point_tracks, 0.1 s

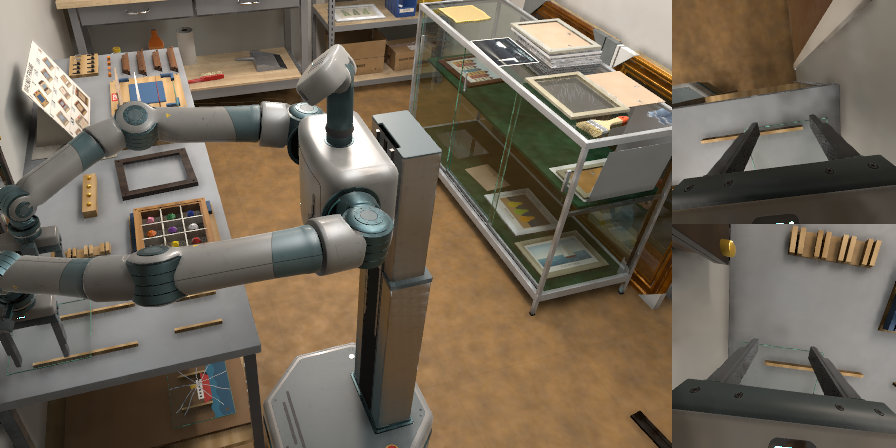R -741 155 1565, -2 78 62, 95 -17 24, 90. L -669 299 1391, -2 78 63, -96 17 -24, 90. Base. Camera 1190, 2 -78 -63
0: (32.0, 248.1, 1.490)
1: (22.3, 287.6, 1.551)
2: (68.5, 279.3, 1.578)
10: (25.3, 318.5, 1.315)
11: (14.9, 359.6, 1.377)
12: (66.6, 348.8, 1.404)
base: (0.000, 0.000, 0.000)

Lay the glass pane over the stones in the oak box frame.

0: (32.6, 249.4, 1.492)
1: (22.9, 288.9, 1.554)
2: (69.0, 280.5, 1.581)
10: (25.5, 320.0, 1.318)
11: (15.1, 361.0, 1.380)
12: (66.7, 350.3, 1.407)
